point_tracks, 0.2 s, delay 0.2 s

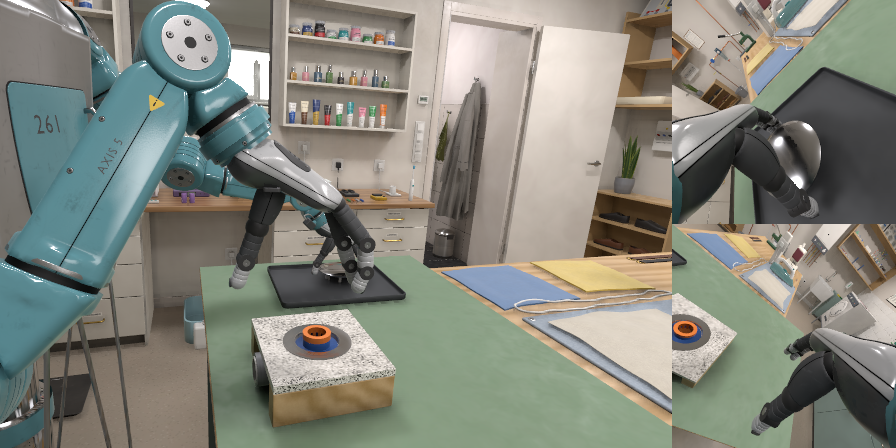R -37 53 426, -6 97 24, 98 1 18, 96, tips 15 -12 123, 21 106 124, 4 106 125. L 8 120 1110, -6 97 24, -95 3 -33, 96, tips 15 18 120, 21 -111 121, 4 -111 123. Base. Camera 413, 6 -97 -24
0: (302.7, 154.7, 0.397)
1: (238.5, 276.1, 0.415)
2: (354.4, 275.0, 0.437)
3: (0.015, -0.012, 0.123)
4: (0.021, 0.106, 0.124)
5: (0.004, 0.106, 0.125)
10: (340.9, 224.5, 1.081)
11: (316.7, 270.4, 1.091)
12: (358.7, 267.7, 1.129)
13: (0.015, 0.018, 0.120)
14: (0.021, -0.111, 0.121)
15: (0.004, -0.111, 0.123)
base: (0.000, 0.000, 0.000)

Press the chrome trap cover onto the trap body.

0: (303.0, 154.4, 0.397)
1: (238.8, 275.8, 0.415)
2: (354.6, 274.7, 0.437)
10: (340.9, 224.4, 1.081)
11: (317.5, 270.3, 1.092)
12: (357.9, 267.7, 1.128)
13: (0.015, 0.009, 0.124)
14: (0.021, -0.108, 0.124)
15: (0.004, -0.103, 0.125)
base: (0.000, 0.000, 0.001)
